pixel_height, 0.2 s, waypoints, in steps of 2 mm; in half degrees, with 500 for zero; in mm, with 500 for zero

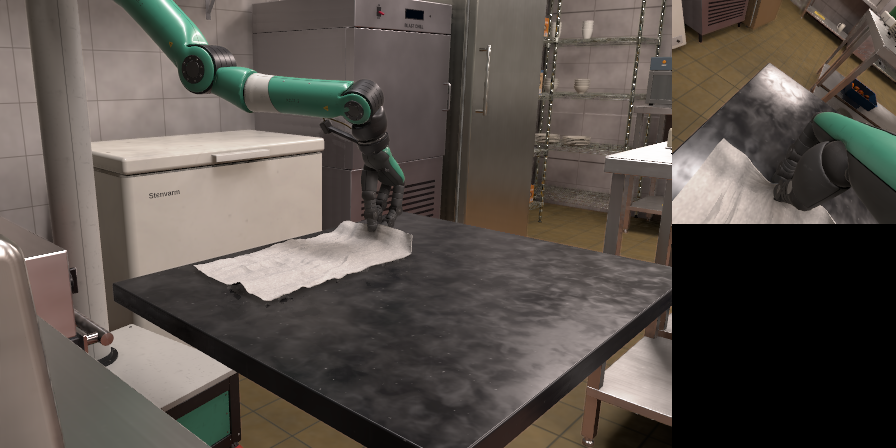R 88 312 1241, -14 97 -18, 69 23 68, 0, tips 21 46 155, 30 62 155, 6 61 156. Camera 1116, 0 25 97, 100 0 0

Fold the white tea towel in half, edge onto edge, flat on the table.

R373219406515500488500t501514496i499492498m500497498
